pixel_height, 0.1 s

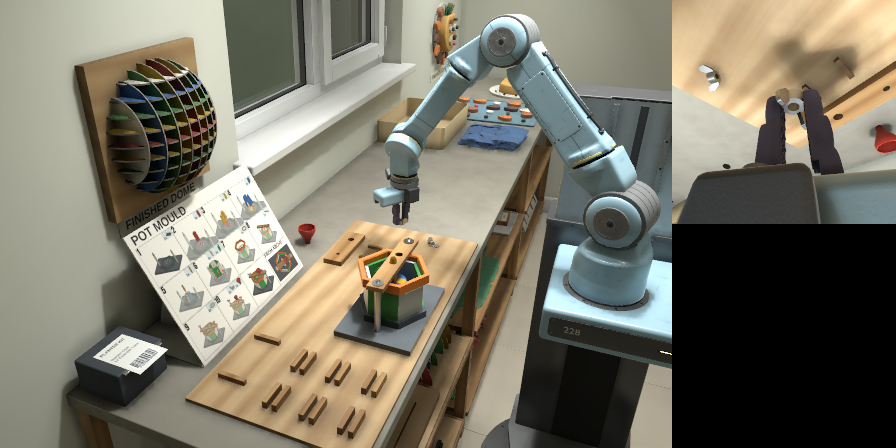R 153 653 1309, 0 100 1, -87 0 -49, 15. Base. Camera 784, -1 45 89, 100 2 0

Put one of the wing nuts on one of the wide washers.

R405214164499483500486 B500500500
